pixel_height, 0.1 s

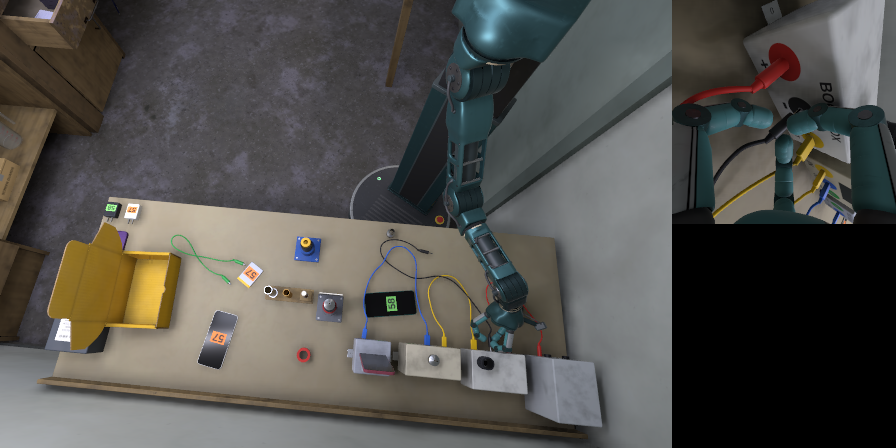R 466 1035 -45, -18 68 -71, -80 -52 -30, 19, tips 0 -21 136, 11 6 132, -18 10 136. Base. Camera 1072, 1 95 30, 100 -1 0

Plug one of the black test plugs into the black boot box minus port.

R489345040497500499510t500500500i513508507m501500500
